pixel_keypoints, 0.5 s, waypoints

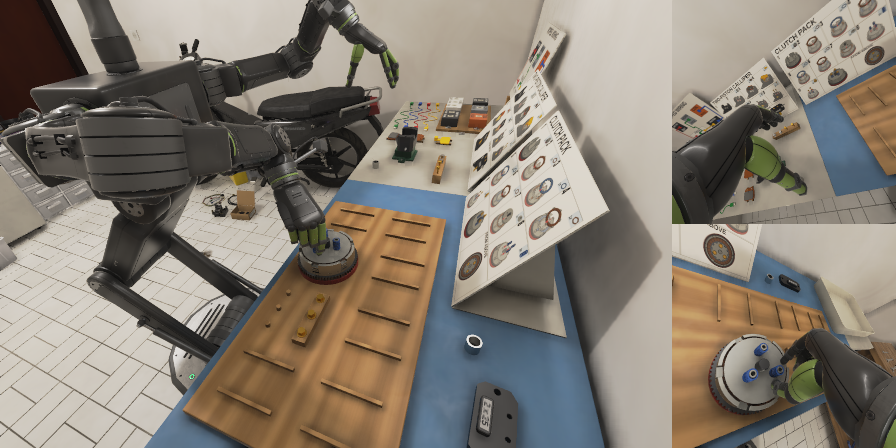R -47 44 643, 7 80 60, 53 48 -70, 16, tips 15 25 124, 15 68 126, 7 43 69, -10 41 61, -21 39 55. L 92 -374 800, 6 80 60, -97 -9 23, 96, tips 15 12 123, 21 -106 124, 4 -106 125, -13 -107 122, -28 -104 102. Base. Camera 505, -7 -80 -60

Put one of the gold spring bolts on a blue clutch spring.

R467434463471504465478515471t500500500i500500500m500500503r500500503l501500503 L534210500512290500555289500 B500500500
